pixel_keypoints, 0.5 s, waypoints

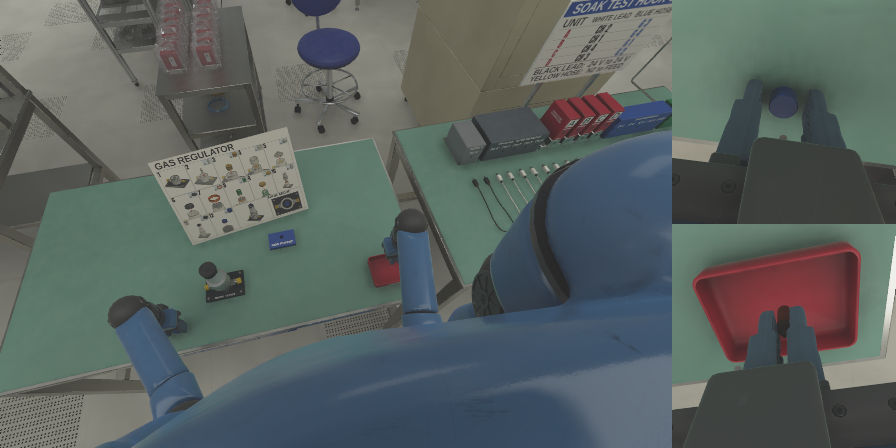R 183 108 908, 0 49 87, 98 -19 11, 11. L -474 311 859, 0 49 87, 98 -19 11, 34. Base. Camera 916, 0 -49 -87

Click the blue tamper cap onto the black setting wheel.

R565525500555551501560549499 L317643496344654494336656498 B500500500
